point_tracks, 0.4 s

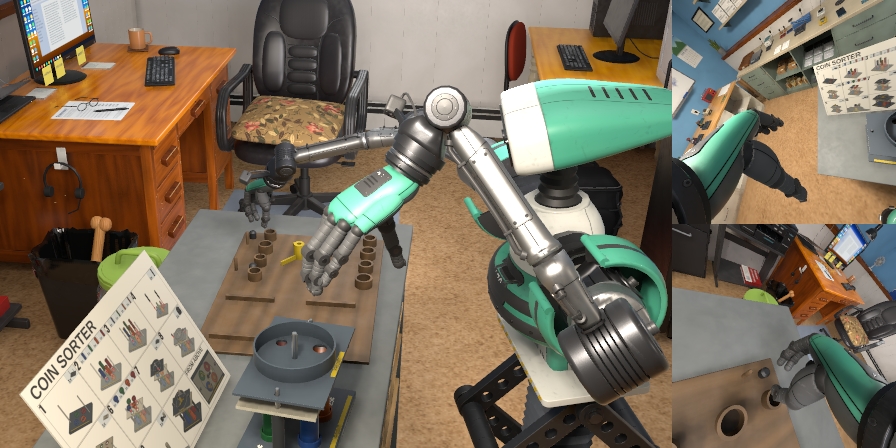R -195 -11 2057, -1 89 46, -62 -36 70, 30, tips 15 24 124, 24 70 125, 6 69 125, -10 40 66, -22 39 59. L 23 54 994, -1 89 46, 93 -16 33, 96, tips 15 12 123, 21 -106 124, 4 -106 125, -13 -107 122, -28 -104 102. Base. Camera 977, 1 -89 -45
0: (256.0, 175.1, 2.003)
1: (263.4, 222.1, 2.040)
2: (252.5, 215.0, 2.075)
3: (0.015, 0.024, 0.124)
4: (0.024, 0.070, 0.125)
5: (0.006, 0.069, 0.125)
6: (-0.010, 0.040, 0.066)
7: (-0.022, 0.039, 0.059)
10: (356.5, 177.2, 0.939)
11: (397.1, 258.7, 1.013)
12: (309.6, 275.5, 0.975)
13: (0.015, 0.012, 0.123)
14: (0.021, -0.106, 0.124)
15: (0.004, -0.106, 0.125)
16: (-0.013, -0.107, 0.122)
17: (-0.028, -0.104, 0.102)
base: (0.000, 0.000, 0.000)

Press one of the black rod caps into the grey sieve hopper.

0: (253.1, 179.3, 2.004)
1: (260.1, 226.4, 2.040)
2: (249.4, 219.2, 2.075)
3: (0.015, 0.025, 0.125)
4: (0.023, 0.069, 0.126)
6: (-0.010, 0.040, 0.065)
7: (-0.021, 0.039, 0.059)
10: (356.5, 177.2, 0.939)
11: (397.1, 258.8, 1.013)
12: (309.7, 275.6, 0.975)
